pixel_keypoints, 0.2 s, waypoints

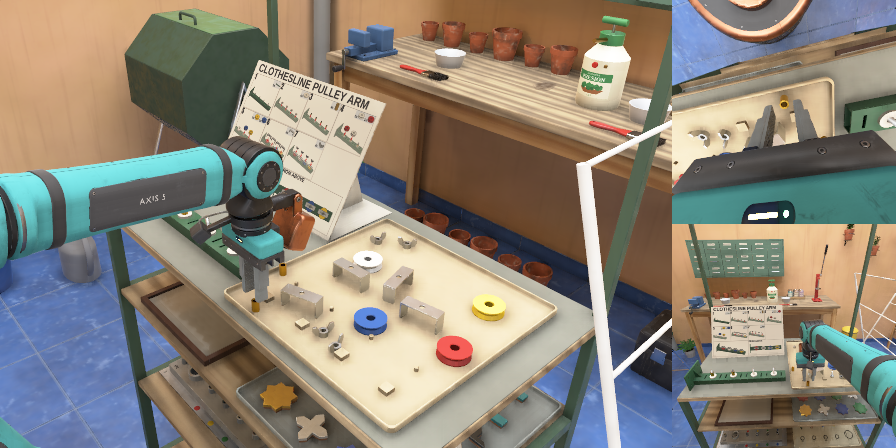R -137 110 1056, -2 87 49, -66 -38 65, 27. Camera 667, 2 -87 -49

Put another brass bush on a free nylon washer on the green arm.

R415519509427618508412599508
